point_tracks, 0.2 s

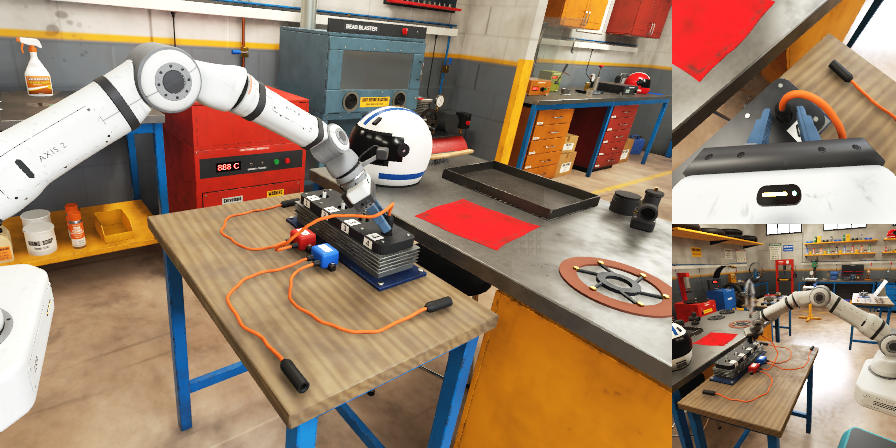R 113 -2 1027, 57 77 29, -8 40 -91, 36. Base. Camera 530, 8 -91 -41
0: (354.7, 180.8, 0.992)
1: (383.4, 217.3, 1.052)
2: (383.9, 227.0, 1.002)
base: (0.000, 0.000, 0.000)

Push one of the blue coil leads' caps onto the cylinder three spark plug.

0: (354.3, 180.5, 0.993)
1: (383.0, 215.7, 1.060)
2: (383.5, 228.1, 0.995)
